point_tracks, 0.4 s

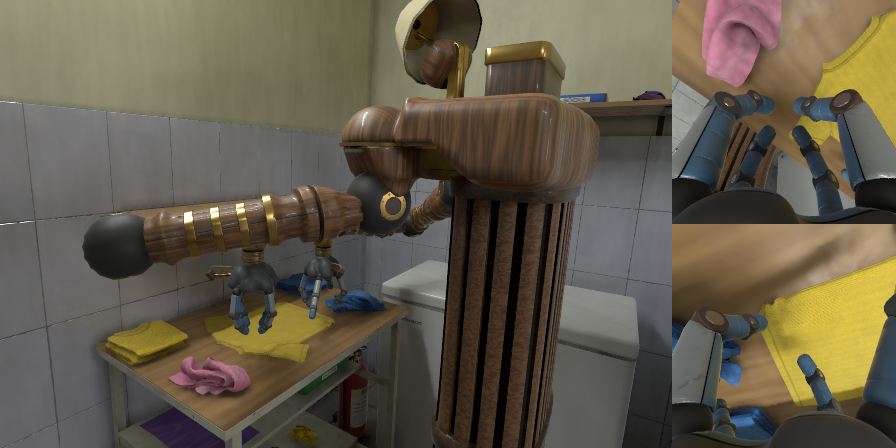R -49 284 1396, -3 99 17, -98 -6 18, 63, tips 0 -41 179, 146 0 158, 0 41 179, -146 0 157. L -225 275 1079, -2 99 17, -81 -12 58, 40, tips 0 30 178, 30 0 179, 0 -30 179, -29 0 179. Base. Camera 592, 3 -98 -17
0: (321.9, 270.5, 1.375)
1: (332.7, 304.2, 1.388)
2: (309.9, 302.1, 1.403)
3: (0.000, -0.041, 0.179)
4: (0.146, 0.000, 0.158)
5: (0.000, 0.041, 0.179)
6: (-0.146, 0.000, 0.157)
10: (252.3, 281.4, 1.058)
11: (245.5, 320.6, 1.096)
12: (260.6, 326.3, 1.062)
13: (0.000, 0.030, 0.178)
14: (0.030, 0.000, 0.179)
15: (0.000, -0.030, 0.179)
16: (-0.029, 0.000, 0.179)
base: (0.000, 0.000, 0.000)

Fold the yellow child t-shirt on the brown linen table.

0: (321.4, 272.9, 1.378)
1: (331.5, 307.3, 1.384)
2: (310.4, 303.2, 1.416)
3: (0.000, -0.042, 0.179)
10: (252.3, 281.4, 1.058)
11: (245.5, 320.6, 1.096)
12: (260.6, 326.4, 1.062)
